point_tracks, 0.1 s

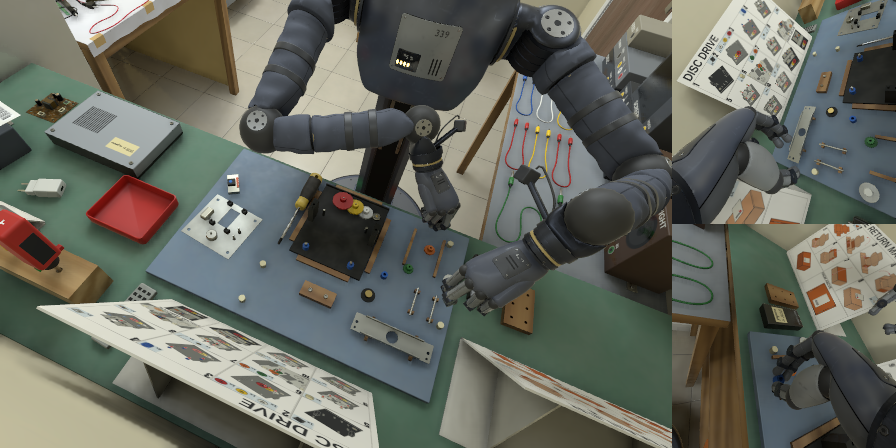R 218 -11 814, -7 57 82, 53 72 -45, 6, tips 15 35 124, 24 56 125, 7 56 125, -10 41 58, -22 41 52. L 214 110 604, -10 53 84, 92 -27 28, 35, tips 15 -22 125, 24 -72 126, 7 -72 125, -9 -40 66, -21 -39 60. Camera 708, 10 -53 -84
0: (449.2, 182.8, 0.716)
1: (427.9, 214.1, 0.820)
2: (435.3, 222.2, 0.808)
3: (0.015, 0.035, 0.124)
4: (0.024, 0.056, 0.125)
5: (0.007, 0.056, 0.125)
6: (-0.010, 0.041, 0.058)
7: (-0.022, 0.041, 0.052)
10: (497.5, 256.4, 0.503)
11: (476.3, 283.8, 0.612)
12: (449.5, 294.4, 0.596)
13: (0.015, -0.022, 0.125)
14: (0.024, -0.072, 0.126)
15: (0.007, -0.072, 0.125)
16: (-0.009, -0.040, 0.066)
17: (-0.021, -0.039, 0.060)

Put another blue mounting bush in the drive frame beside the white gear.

0: (448.9, 173.4, 0.687)
1: (427.7, 207.3, 0.791)
2: (431.8, 214.5, 0.780)
3: (0.014, 0.040, 0.123)
4: (0.023, 0.053, 0.124)
5: (0.006, 0.052, 0.124)
6: (-0.011, 0.042, 0.058)
7: (-0.021, 0.041, 0.052)
10: (497.7, 256.3, 0.503)
11: (476.6, 283.6, 0.612)
12: (449.5, 294.3, 0.596)
